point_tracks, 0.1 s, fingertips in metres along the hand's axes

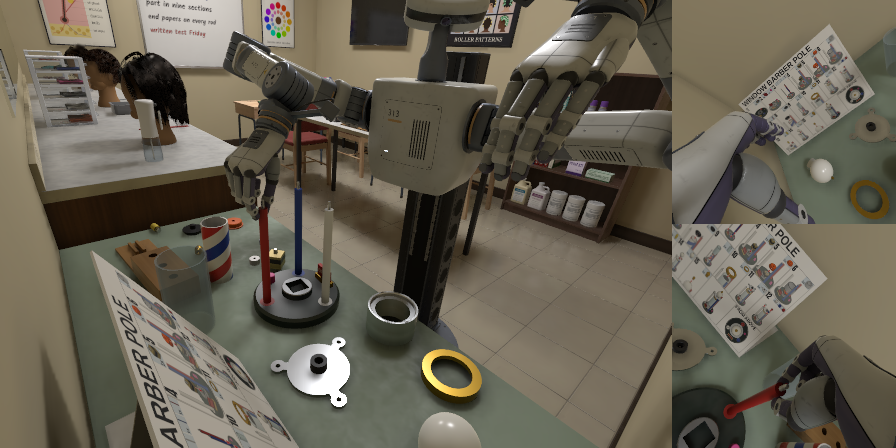R -133 -24 609, -4 91 42, -52 34 -78, 2, tips 13 35 124, 16 59 125, 7 45 69, -10 42 61, -22 41 56. L 201 -73 372, -5 90 43, 80 -23 56, 96, tips 15 12 123, 21 -106 124, 4 -106 125, -13 -107 122, -28 -104 102. Base. Camera 470, 5 -90 -44
0: (255.2, 141.1, 0.558)
1: (263.7, 207.7, 0.618)
2: (254.9, 211.7, 0.600)
3 thumb: (0.013, 0.035, 0.124)
4 index: (0.016, 0.059, 0.125)
5 middle: (0.007, 0.045, 0.069)
6 ring: (-0.010, 0.042, 0.061)
7 little: (-0.022, 0.041, 0.056)
10: (558.8, 27.4, 0.320)
11: (546.5, 149.1, 0.405)
12: (492.9, 161.9, 0.340)
13 thumb: (0.015, 0.012, 0.123)
14 index: (0.021, -0.106, 0.124)
15 middle: (0.004, -0.106, 0.125)
16 ring: (-0.013, -0.107, 0.122)
17 little: (-0.028, -0.104, 0.102)
base: (0.000, 0.000, 0.000)

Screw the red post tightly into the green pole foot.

0: (256.8, 140.6, 0.557)
1: (266.5, 206.8, 0.619)
2: (255.1, 212.0, 0.596)
3 thumb: (0.018, 0.030, 0.124)
4 index: (0.015, 0.064, 0.125)
5 middle: (0.007, 0.045, 0.068)
7 little: (-0.021, 0.041, 0.055)
10: (559.6, 27.5, 0.320)
11: (547.0, 149.2, 0.405)
12: (493.6, 162.0, 0.340)
